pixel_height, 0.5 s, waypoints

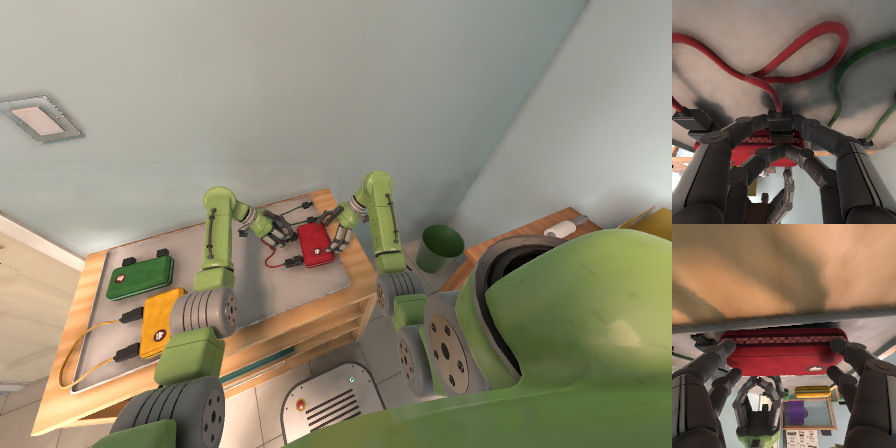R -30 643 450, -59 79 -18, 29 0 -96, 105, tips 19 -61 146, 18 60 146, -18 59 146, -18 -59 146. L -177 657 464, 56 81 14, -24 0 97, 21, tips 20 14 146, 18 -23 147, -18 -4 143, -18 6 143. Base. Head -22 52. Camera 699, 0 79 62, 100 0 0

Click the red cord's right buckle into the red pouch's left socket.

R325236054499496504485t493507501i500499501m500500500r500500500 L287234044501499497485t499474486i500541480m500525484r500474483 B500500500
